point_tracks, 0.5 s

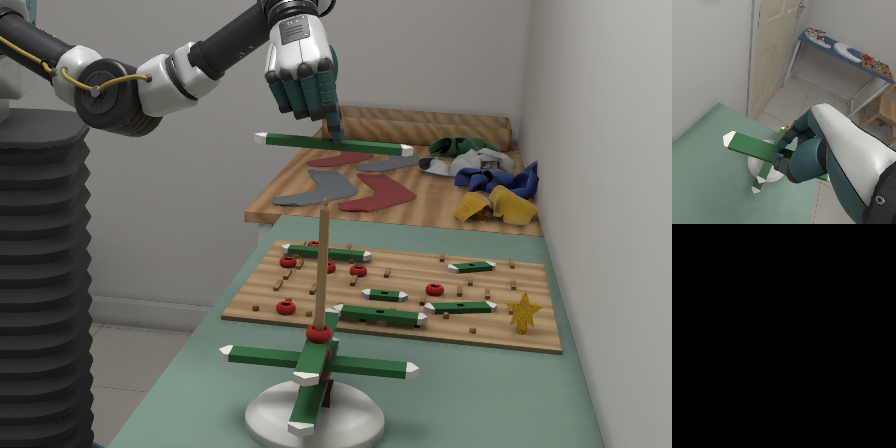R 0 -107 1075, 29 93 24, -6 27 -96, 3, tips 15 33 124, 16 57 125, 6 45 63, -10 43 56, -22 41 51. Base. Camera 513, 5 -96 -27
0: (303.6, 27.2, 1.046)
1: (335.2, 127.9, 1.086)
2: (334.1, 131.3, 1.064)
3: (0.015, 0.033, 0.124)
4: (0.016, 0.057, 0.125)
5: (0.006, 0.045, 0.063)
6: (-0.010, 0.043, 0.056)
7: (-0.022, 0.041, 0.051)
base: (0.000, 0.000, 0.000)

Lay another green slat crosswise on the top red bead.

0: (303.8, 26.4, 1.048)
1: (335.3, 127.2, 1.086)
2: (334.3, 130.1, 1.067)
3: (0.015, 0.039, 0.122)
4: (0.017, 0.052, 0.123)
6: (-0.010, 0.042, 0.057)
7: (-0.021, 0.041, 0.052)
base: (-0.004, -0.063, -0.060)
